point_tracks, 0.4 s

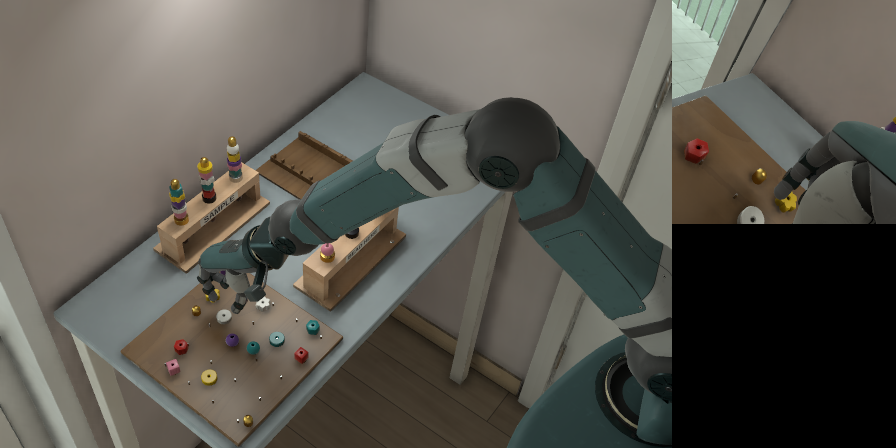R -174 118 1292, -8 73 68, -85 -40 34, 16, tips 15 25 124, 15 69 126, 6 43 74. Base. Camera 1090, 2 -67 -74
0: (222.4, 243.9, 1.211)
1: (232.7, 303.8, 1.286)
2: (214.2, 293.9, 1.298)
3: (0.015, 0.025, 0.124)
4: (0.015, 0.069, 0.126)
5: (0.006, 0.043, 0.074)
base: (0.000, 0.000, 0.000)

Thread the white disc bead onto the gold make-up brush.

0: (221.6, 248.9, 1.215)
1: (231.6, 308.3, 1.291)
2: (212.9, 298.2, 1.303)
3: (0.015, 0.026, 0.125)
